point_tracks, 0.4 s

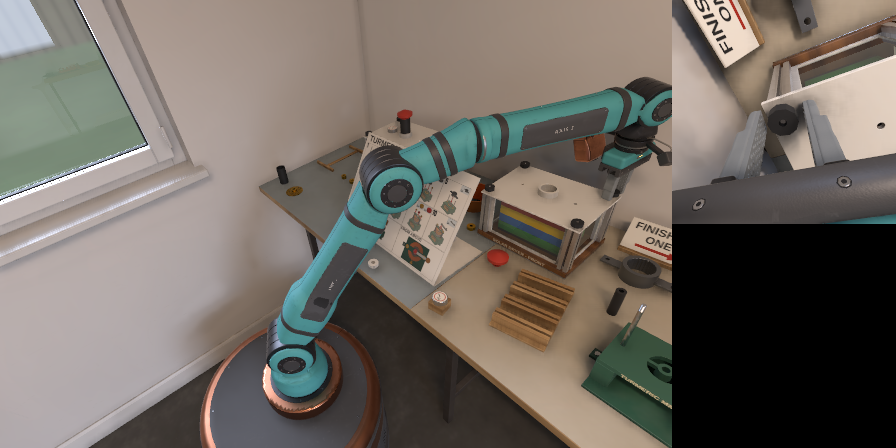R 678 -79 897, 16 77 62, -87 40 -28, 34. Base. Camera 754, -15 -78 -60
0: (629.3, 146.3, 0.823)
1: (620.0, 186.3, 0.905)
2: (605.3, 194.7, 0.890)
base: (0.000, 0.000, 0.000)

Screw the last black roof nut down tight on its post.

0: (629.3, 146.0, 0.824)
1: (608.4, 184.1, 0.918)
2: (617.0, 196.8, 0.877)
